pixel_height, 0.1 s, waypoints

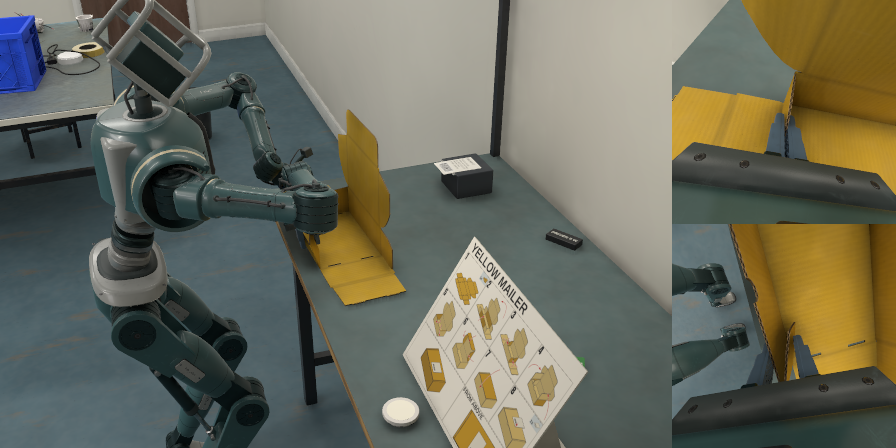R -111 1033 1683, 7 98 21, 95 -13 29, 27. L -65 1043 1905, 73 64 23, 30 0 -95, 2. Base. Camera 1090, -2 51 86, 100 4 0

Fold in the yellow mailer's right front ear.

R309239060500500500519 L328201044498500500499 B500500500
